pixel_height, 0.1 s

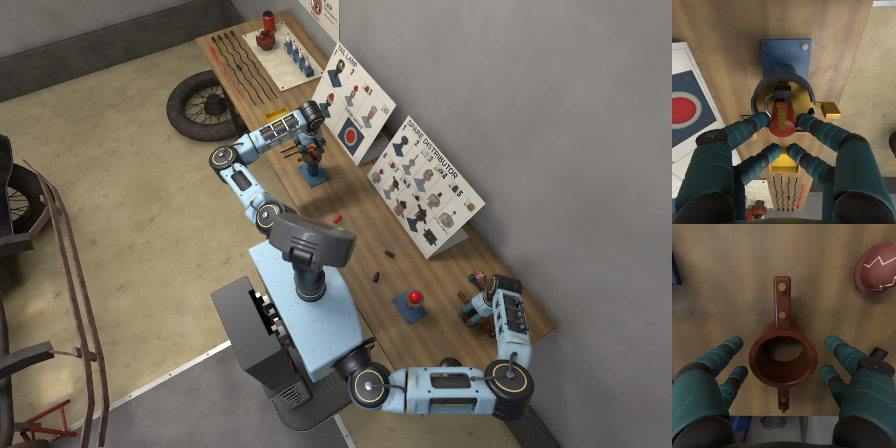R 454 1168 328, 0 100 -1, 87 1 50, 84, tips 19 -50 131, 19 50 131, -19 50 131, -19 -50 131. L -98 1066 925, -11 96 25, -88 3 -48, 27, tips 18 20 129, 19 -23 131, -19 -10 127, -19 10 127. Base. Camera 1219, 0 87 49, 100 0 0

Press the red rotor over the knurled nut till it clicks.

R475312040500500500501t500500500i500500500m500500500r500500500 L308144160500500500512t500507501i500496500m500485503r500514503 B500500500
